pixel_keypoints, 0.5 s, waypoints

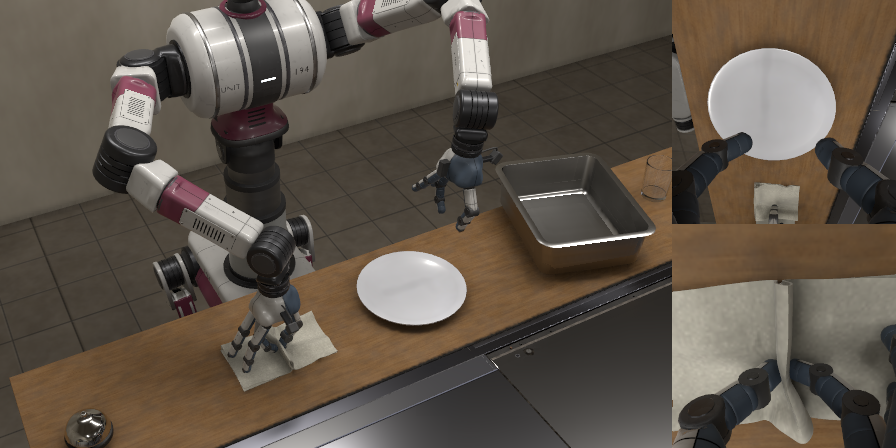R -113 234 1682, 1 79 61, -87 31 -39, 0, tips 0 -9 145, 23 78 145, 0 9 147, -23 87 141. L 230 -18 1717, -11 82 55, 46 54 -70, 48, tips 0 33 145, 23 -102 129, 0 -32 147, -23 -100 131. Camera 1231, -1 -79 -61

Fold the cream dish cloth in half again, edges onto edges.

R442584489445654487436658487t500525485i500500500m500463475r500500500 L625407500622497501605473499t500500500i500499500m500500500r500497497
